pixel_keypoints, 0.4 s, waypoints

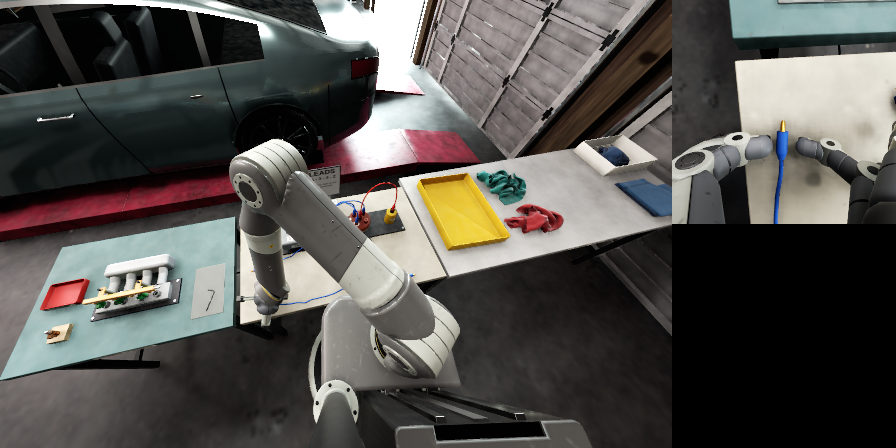R -276 318 886, -32 48 82, -8 -87 48, 25, tips 0 -25 157, 30 125 157, 0 24 160, -30 122 159. Base. Camera 1653, 0 -54 -84

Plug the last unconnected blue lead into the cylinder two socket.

R432609506429625509430611502t500501499i500496504m500493497r500499500 B500500500
